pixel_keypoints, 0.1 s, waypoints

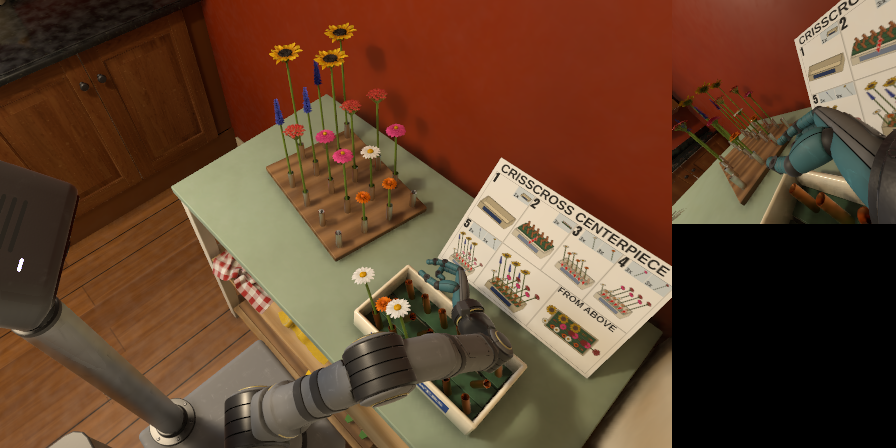R 198 95 994, -80 -35 49, 59 -63 51, 12, tips 12 22 105, 13 56 106, 5 37 62. Base. Camera 1017, -1 -58 -81

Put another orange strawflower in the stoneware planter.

R626531580576506578581496573t500500500i500500500m500500500 B501500500
